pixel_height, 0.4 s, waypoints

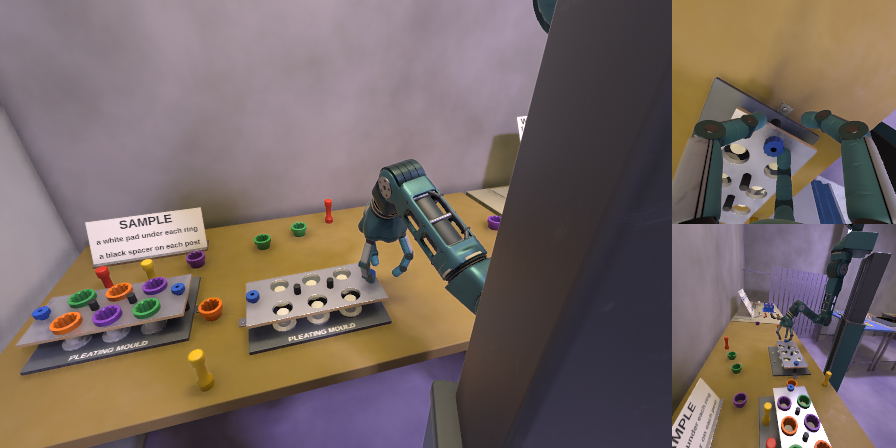R 87 436 568, 1 100 -2, 30 -2 -95, 50, tips 0 -32 152, 28 16 153, -31 18 153. Base. Camera 511, -2 49 87, 100 3 0

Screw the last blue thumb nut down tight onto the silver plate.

R369270074502502501495t500500500i500500499m507496499 B500500501
